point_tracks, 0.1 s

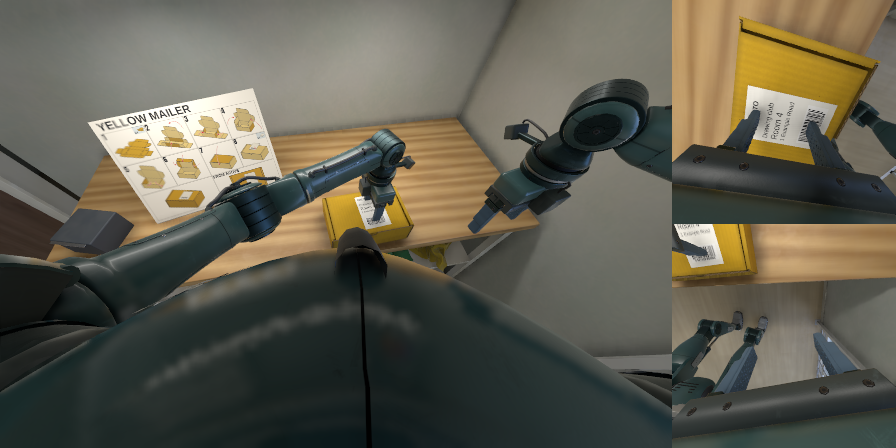R 305 -10 431, 1 54 84, 93 -30 19, 80. L 105 -50 647, 0 52 85, 25 83 -50, 65. Base. Head 4 58. Camera 1385, 0 -54 -84
0: (541.4, 172.3, 0.331)
1: (472.4, 225.9, 0.422)
2: (513.9, 210.5, 0.441)
10: (378.2, 176.8, 0.545)
11: (376.2, 217.7, 0.626)
12: (366.5, 194.5, 0.669)
base: (0.000, 0.000, 0.000)
head: (0.078, 1.004)

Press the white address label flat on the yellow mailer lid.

0: (541.1, 172.0, 0.331)
1: (472.4, 225.7, 0.423)
2: (513.7, 210.3, 0.441)
10: (380.9, 169.7, 0.519)
11: (378.6, 213.6, 0.599)
12: (368.3, 189.7, 0.643)
head: (0.080, 1.004)
